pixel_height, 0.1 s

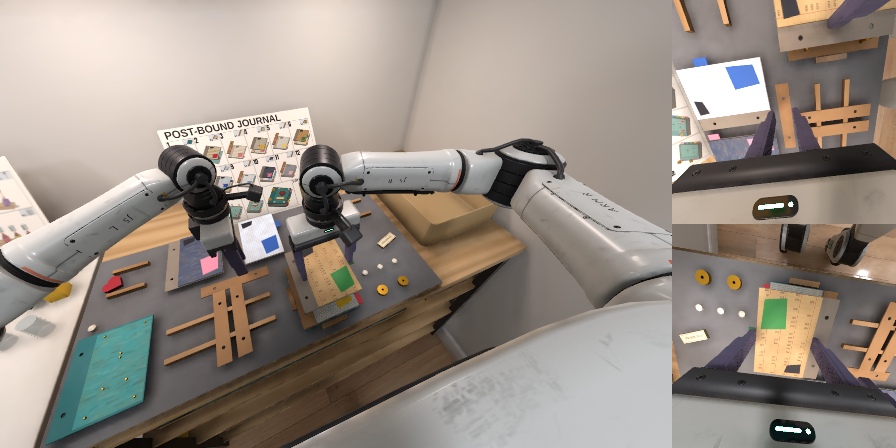R -22 447 289, 0 100 2, -91 1 -41, 102. L -228 453 298, 0 100 -1, 41 -1 -91, 32. Base. Camera 527, 0 73 69, 100 0 0

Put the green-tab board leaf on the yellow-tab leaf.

R323271074499500501490 L240262075500501500500 B500500500
